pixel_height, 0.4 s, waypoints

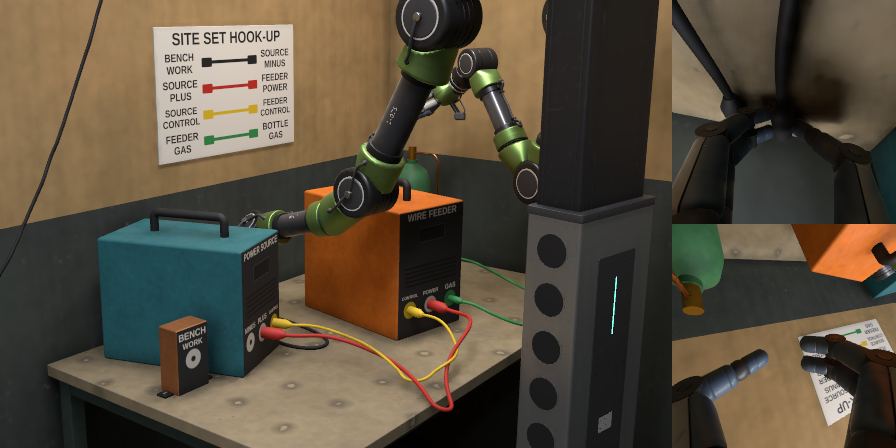R 187 277 2283, -80 59 12, -30 -22 -93, 31, tips 0 -24 129, 12 24 130, -12 24 130. L -293 693 1987, -34 86 39, -60 12 -79, 16, tips 0 15 142, 12 -19 145, -12 -17 145. Base. Camera 712, 0 24 97, 100 0 0

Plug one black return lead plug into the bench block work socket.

R408118436500500500500t500500500i500500500m500500500 L209296053500500500486t500487495i500515495m500513495 B500500500
